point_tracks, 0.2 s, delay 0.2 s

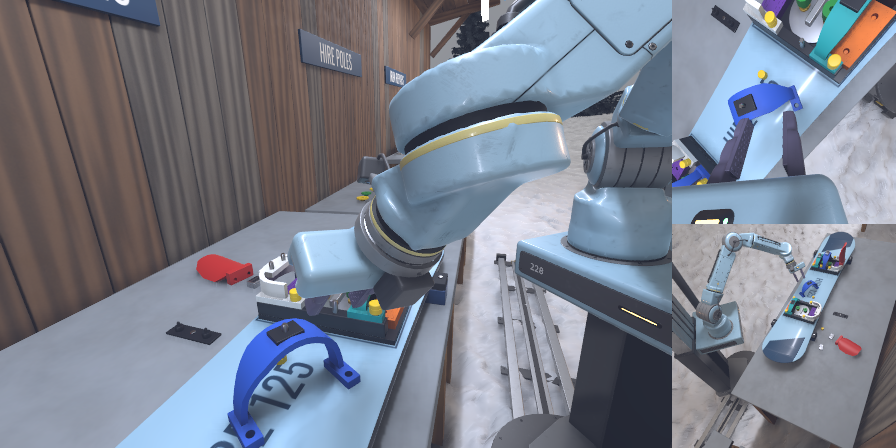R 18 71 331, -31 63 71, 90 -5 44, 36. Base. Camera 325, -7 -95 -30
0: (410.6, 217.1, 0.245)
1: (327.0, 298.9, 0.319)
2: (376.8, 290.9, 0.343)
base: (0.000, 0.000, 0.000)

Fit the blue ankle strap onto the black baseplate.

0: (357.6, 167.3, 0.247)
1: (291.3, 270.9, 0.317)
2: (367.4, 287.2, 0.319)
